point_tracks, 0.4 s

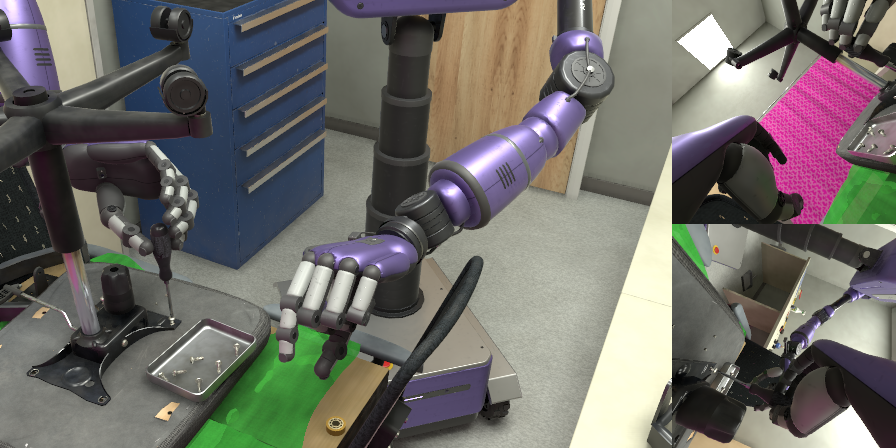R -305 26 1273, 45 67 -59, 89 -27 37, 26, tips 26 56 218, 37 107 219, 7 108 219, -21 102 213, -48 106 191. L -43 201 1134, -34 91 -24, 52 40 76, 45, tips 27 -33 218, 27 -132 220, 11 -76 130, -17 -70 116, -37 -68 104. Camera 1605, 2 -86 -52
0: (137.8, 193.2, 1.343)
1: (145.5, 241.7, 1.264)
2: (171.3, 234.2, 1.281)
3: (0.026, 0.056, 0.218)
4: (0.037, 0.107, 0.219)
5: (0.007, 0.108, 0.219)
6: (-0.021, 0.102, 0.213)
7: (-0.048, 0.106, 0.191)
10: (333.5, 281.4, 1.163)
11: (318.0, 359.1, 1.158)
12: (295.1, 348.1, 1.109)
13: (0.027, -0.033, 0.218)
14: (0.027, -0.132, 0.220)
15: (0.011, -0.076, 0.130)
16: (-0.017, -0.070, 0.116)
17: (-0.037, -0.068, 0.104)

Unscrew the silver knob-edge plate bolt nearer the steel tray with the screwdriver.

0: (156.5, 186.9, 1.350)
1: (150.7, 235.1, 1.267)
2: (168.9, 232.6, 1.272)
3: (0.030, 0.083, 0.210)
4: (0.036, 0.089, 0.213)
5: (0.007, 0.099, 0.215)
10: (333.8, 281.0, 1.163)
11: (318.3, 358.8, 1.158)
12: (295.4, 347.7, 1.109)
14: (0.026, -0.131, 0.220)
15: (0.011, -0.076, 0.129)
16: (-0.018, -0.071, 0.115)
